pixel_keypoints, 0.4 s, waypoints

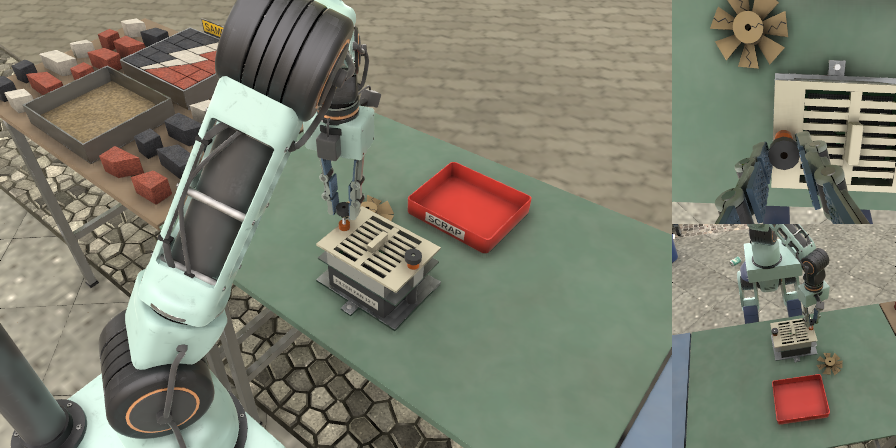R 13 -34 1012, 5 73 68, 91 24 -33, 26. Base. Camera 812, -6 -73 -68

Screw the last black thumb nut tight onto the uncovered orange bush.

R503388506497470504517477507 B500500500
